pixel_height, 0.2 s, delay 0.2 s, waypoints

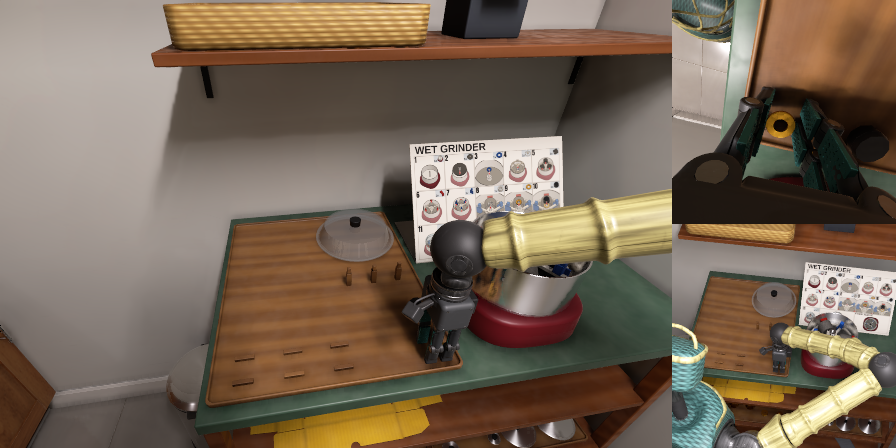R 187 542 392, 0 100 0, -15 0 99, 32. Base. Head 8 34. Camera 567, 0 56 83, 100 0 0

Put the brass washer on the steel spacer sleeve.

R439325076500500499468 B500500500 E500500
